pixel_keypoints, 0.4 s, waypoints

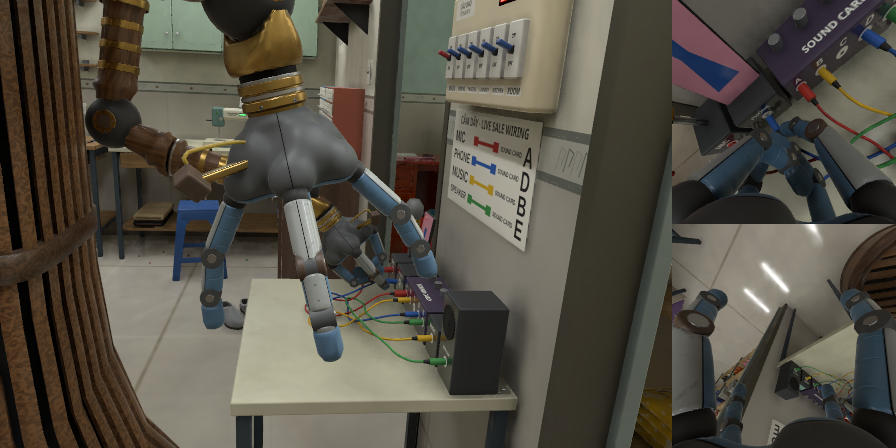R -16 64 523, 21 94 28, -10 -27 96, 195, tips 0 -110 179, 109 0 179, 0 109 179, -109 0 179. L 107 134 1162, 64 75 16, 10 13 -99, 0, tips 0 4 174, -27 0 110, -1 -12 171, 15 0 140. Base. Camera 1248, 4 -96 -26

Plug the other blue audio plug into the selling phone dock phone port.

R454423500t500500500i500500500m500500500r500500500 L518527504553587504551585504t500486489i501500503m501516489r507500488 B500500500
